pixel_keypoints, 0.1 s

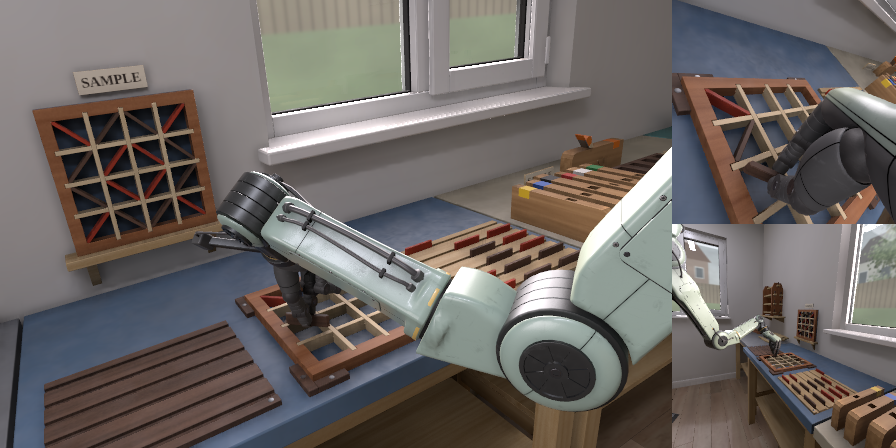R -43 138 759, 9 91 42, 39 -42 82, 0, tips 19 44 148, 22 65 150, 8 54 75, -13 52 68. Base. Camera 449, -9 -93 -37

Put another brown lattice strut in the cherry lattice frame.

R461529500469634501475623501t502511497i502487496m500500500r500499500 B500500500
